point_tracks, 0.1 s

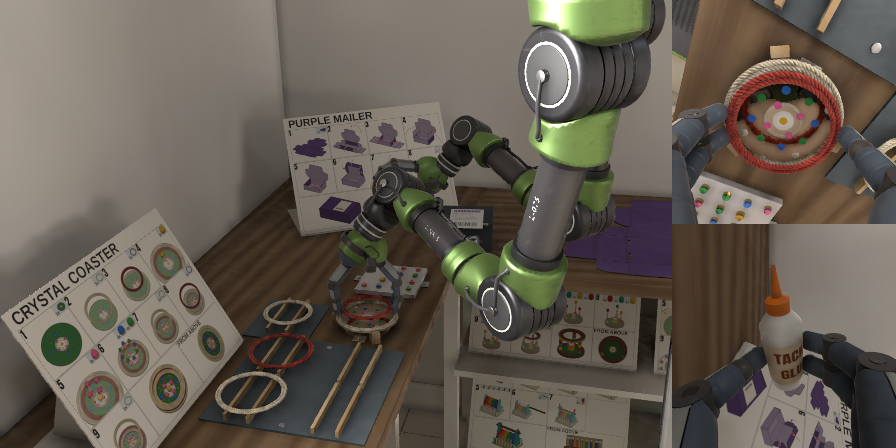R 107 -85 1829, -97 24 11, -26 -88 -40, 26, tips 0 -22 145, 12 21 146, -12 22 146. L 58 152 1518, 6 92 37, -100 9 -4, 92, tips 0 55 145, 12 -55 147, -12 -55 147. Base. Camera 1546, -5 -93 -38
0: (431.9, 173.6, 1.816)
1: (383.5, 195.3, 1.838)
2: (378.7, 177.4, 1.819)
3: (0.000, -0.022, 0.145)
4: (0.012, 0.021, 0.146)
5: (-0.012, 0.022, 0.146)
10: (362.1, 245.1, 1.473)
11: (336.2, 304.9, 1.515)
12: (394.5, 299.7, 1.520)
13: (0.000, 0.055, 0.145)
14: (0.012, -0.055, 0.147)
15: (-0.012, -0.055, 0.147)
base: (0.000, 0.000, 0.000)

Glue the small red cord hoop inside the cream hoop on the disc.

0: (431.9, 173.6, 1.816)
1: (382.7, 192.5, 1.835)
2: (379.5, 180.3, 1.822)
3: (0.000, -0.014, 0.143)
4: (0.012, 0.015, 0.144)
5: (-0.012, 0.015, 0.145)
10: (361.9, 248.6, 1.479)
11: (340.0, 307.7, 1.522)
12: (390.3, 303.1, 1.526)
13: (0.000, 0.046, 0.146)
14: (0.012, -0.047, 0.148)
15: (-0.012, -0.046, 0.148)
